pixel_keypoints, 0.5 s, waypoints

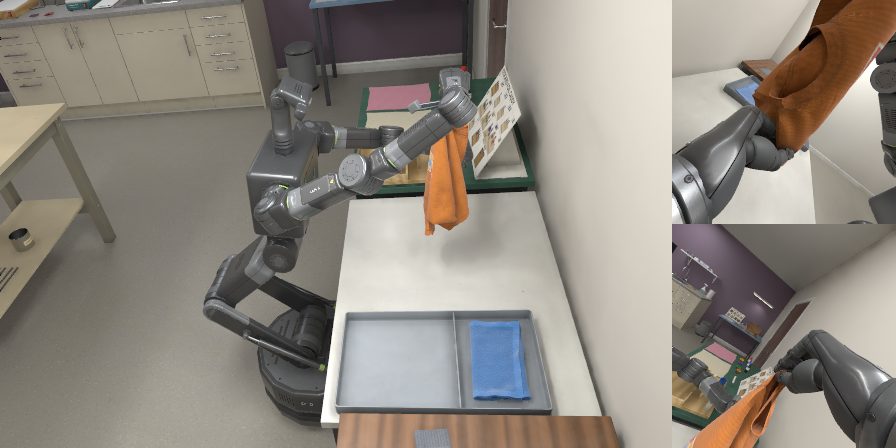R 298 -352 1538, 16 11 98, -2 -99 11, 0, tips 13 41 124, 21 50 125, 2 48 126, -13 47 122, -28 49 109. L 308 -101 1827, -83 54 -14, -45 -50 74, 0, tips 15 -39 125, 22 -51 126, 5 -48 126, -13 -47 121, -27 -49 110. Base. Camera 1305, -13 -78 -61

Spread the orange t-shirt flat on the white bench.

R607289484610318484611307484t506535481i497480490m503490494r500501500l500500500 L619395504594433505597437505t504464481i497520490m500512493r500500500l500500500
